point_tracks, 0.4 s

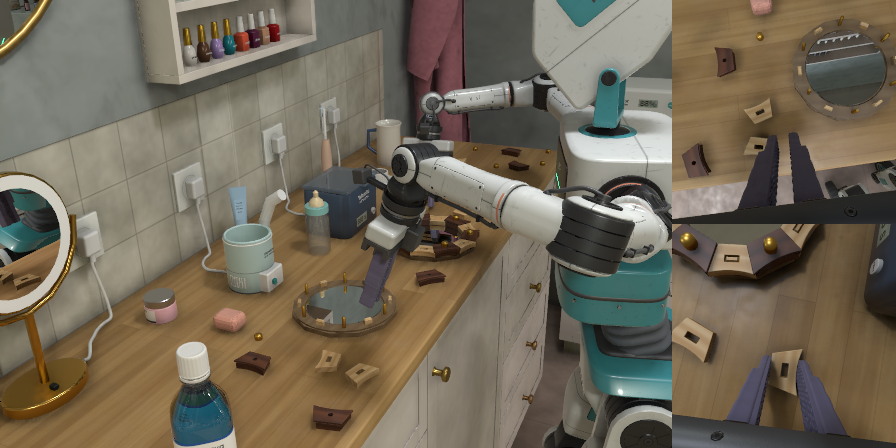R 233 -60 1893, -7 99 15, -91 -12 40, 33. L 59 122 1201, -24 82 52, 48 -36 80, 14. Base. Camera 715, -5 -92 -39
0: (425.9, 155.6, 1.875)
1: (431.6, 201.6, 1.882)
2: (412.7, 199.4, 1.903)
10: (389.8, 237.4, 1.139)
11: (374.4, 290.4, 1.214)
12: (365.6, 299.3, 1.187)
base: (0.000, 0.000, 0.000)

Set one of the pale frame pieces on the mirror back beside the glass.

0: (421.9, 142.1, 1.835)
1: (425.8, 189.1, 1.844)
2: (409.6, 187.1, 1.863)
